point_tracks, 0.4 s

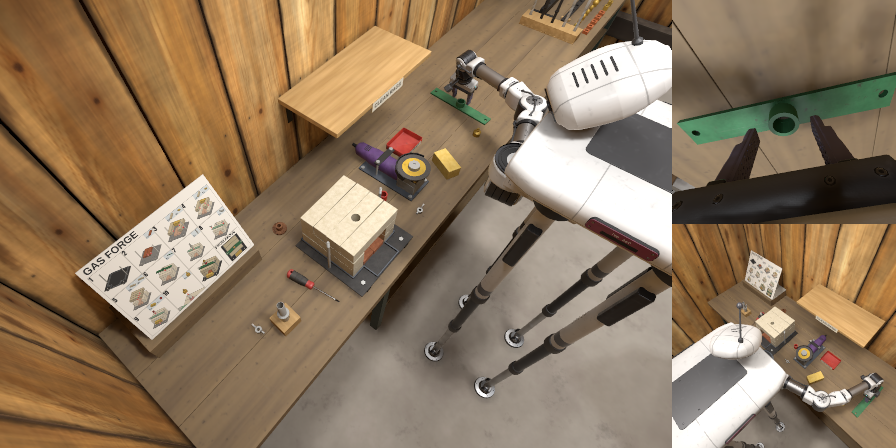R 560 -562 1761, 20 36 91, -71 -59 39, 63. Base. Camera 1252, -1 -53 -85
0: (463.2, 78.2, 1.652)
1: (468.5, 101.4, 1.744)
2: (452.9, 92.7, 1.777)
base: (0.000, 0.000, 0.000)

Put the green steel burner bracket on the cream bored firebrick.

0: (462.4, 82.0, 1.672)
1: (467.7, 104.6, 1.765)
2: (452.4, 96.0, 1.798)
